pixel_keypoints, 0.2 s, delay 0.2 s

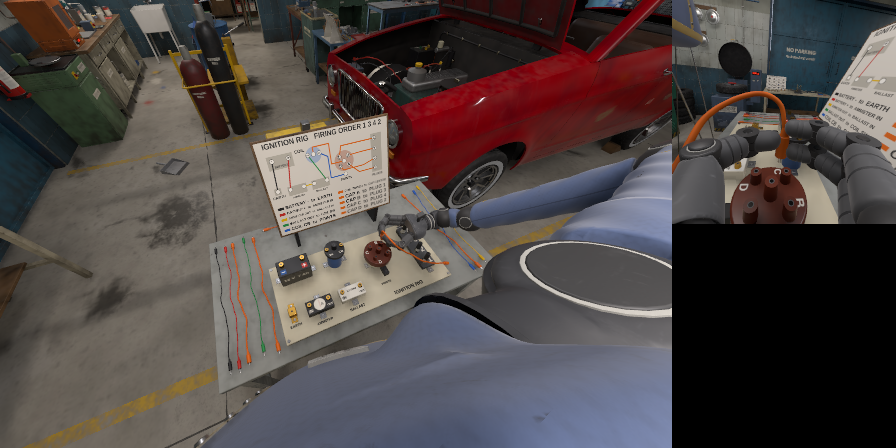R 170 42 844, -96 25 -12, -28 -78 56, 5, tips 0 -15 157, 15 10 160, -15 13 160. Base. Camera 1724, 0 -61 -79

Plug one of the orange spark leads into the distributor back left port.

R566508517538521516537516509t500514491i500488493m500486493 B500500500
